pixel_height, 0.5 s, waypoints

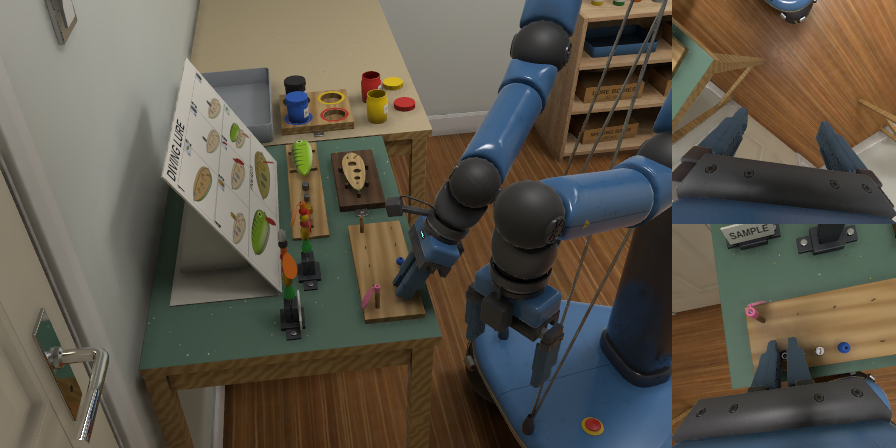R 74 784 826, -47 88 -4, -10 0 100, 14. L 187 682 590, 0 100 0, 65 0 -76, 94. Camera 814, -3 62 79, 100 5 0

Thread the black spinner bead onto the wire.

R403274055500500500496 L506350132
